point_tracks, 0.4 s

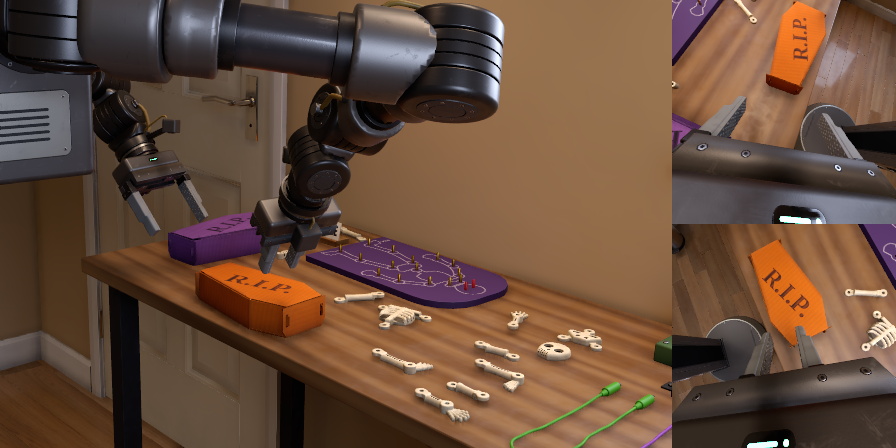R -82 53 1324, -29 64 71, 86 -16 49, 32. L -264 -6 1534, 52 84 -18, -59 20 -78, 100. Base. Camera 1328, 3 -96 -27
0: (299.8, 205.2, 1.238)
1: (261.5, 263.2, 1.311)
2: (294.1, 256.7, 1.336)
10: (141.3, 159.8, 1.555)
11: (148.9, 226.8, 1.487)
12: (201.6, 212.4, 1.581)
base: (0.000, 0.000, 0.000)

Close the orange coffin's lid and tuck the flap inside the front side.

0: (327.1, 207.9, 1.201)
1: (284.6, 266.6, 1.274)
2: (318.3, 261.8, 1.298)
10: (142.1, 160.1, 1.556)
11: (149.3, 227.1, 1.488)
12: (202.2, 212.9, 1.581)
